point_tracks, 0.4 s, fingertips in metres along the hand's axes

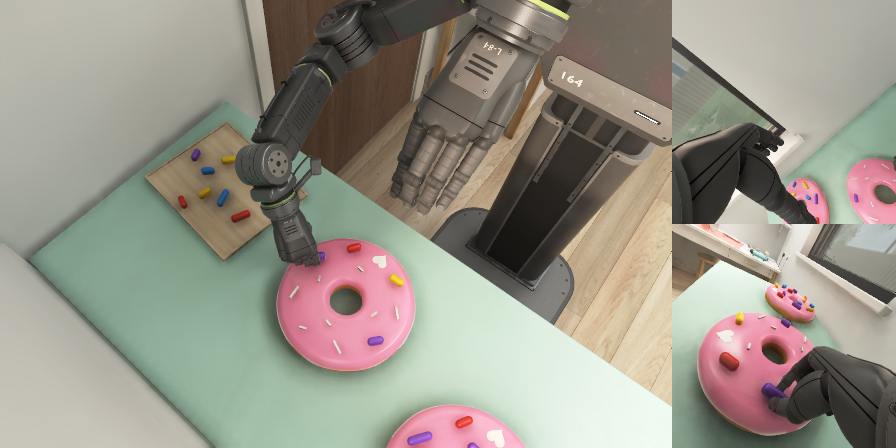R -42 57 906, 18 43 89, 31 83 -46, 1, tips 14 30 104, 14 50 106, 6 37 53, -9 36 47, -18 36 43. L 88 -61 447, 0 49 87, 63 -67 38, 81, tips 13 10 103, 18 -89 104, 3 -90 105, -11 -90 102, -24 -88 86. Base. Camera 1683, 1 -49 -87
0: (295.5, 226.7, 0.800)
1: (310.1, 249.6, 0.911)
2: (313.6, 259.9, 0.901)
3 thumb: (0.014, 0.030, 0.104)
4 index: (0.014, 0.050, 0.106)
5 middle: (0.006, 0.037, 0.053)
6 ring: (-0.009, 0.036, 0.047)
7 little: (-0.018, 0.036, 0.043)
10: (464.8, 46.9, 0.342)
11: (464.2, 120.6, 0.466)
12: (400.9, 191.1, 0.428)
13 thumb: (0.013, 0.010, 0.103)
14 index: (0.018, -0.089, 0.104)
15 middle: (0.003, -0.090, 0.105)
16 ring: (-0.011, -0.090, 0.102)
17 little: (-0.024, -0.088, 0.086)
base: (0.000, 0.000, 0.000)

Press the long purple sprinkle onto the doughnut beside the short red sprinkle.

0: (296.2, 229.2, 0.807)
1: (310.8, 252.0, 0.918)
2: (314.0, 261.5, 0.909)
3 thumb: (0.015, 0.053, 0.094)
4 index: (0.017, 0.026, 0.095)
6 ring: (-0.009, 0.035, 0.047)
10: (464.6, 46.5, 0.342)
11: (464.2, 120.3, 0.466)
12: (400.8, 190.7, 0.428)
